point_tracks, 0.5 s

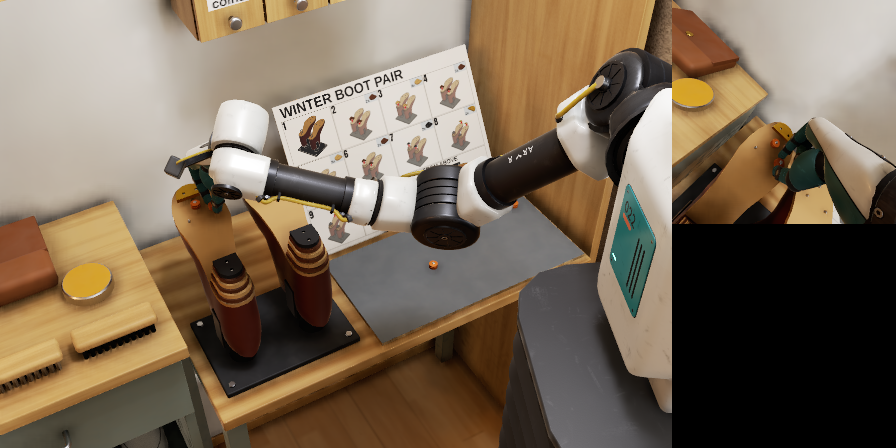R -202 -37 1398, 4 73 68, -61 -52 60, 4, tips 15 34 125, 15 60 126, 7 44 68, -10 41 60, -21 40 54. Base. Camera 1912, -4 -73 -68
0: (200.0, 141.3, 1.317)
1: (214.8, 203.8, 1.391)
2: (207.2, 196.5, 1.405)
3: (0.015, 0.034, 0.125)
4: (0.015, 0.060, 0.126)
5: (0.007, 0.044, 0.068)
6: (-0.010, 0.041, 0.060)
7: (-0.021, 0.040, 0.054)
base: (0.000, 0.000, 0.000)

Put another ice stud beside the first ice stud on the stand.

0: (201.3, 142.7, 1.318)
1: (215.5, 204.4, 1.394)
2: (209.0, 198.2, 1.406)
3: (0.016, 0.041, 0.123)
4: (0.016, 0.052, 0.124)
